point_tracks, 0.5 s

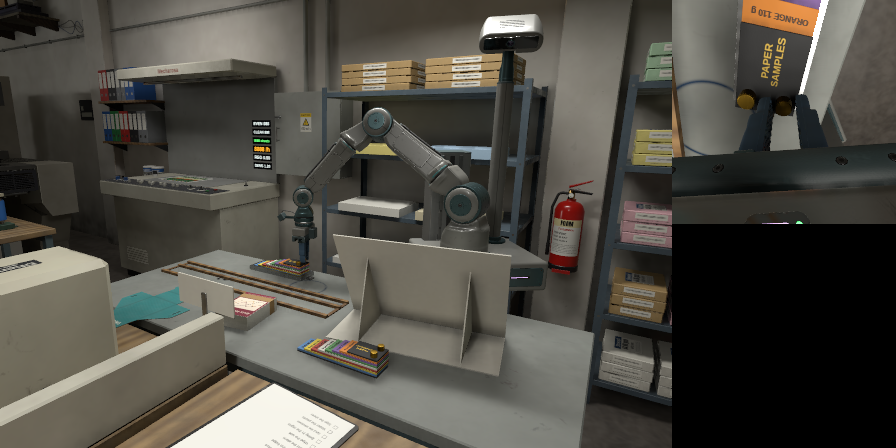R -114 121 1568, 0 97 23, 29 -22 93, 21. Base. Camera 539, 1 -97 -23
0: (302.8, 224.3, 1.540)
1: (301.2, 258.5, 1.548)
2: (305.3, 255.2, 1.587)
base: (0.000, 0.000, 0.000)

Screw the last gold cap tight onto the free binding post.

0: (302.8, 224.3, 1.540)
1: (301.9, 257.6, 1.558)
2: (304.6, 256.0, 1.577)
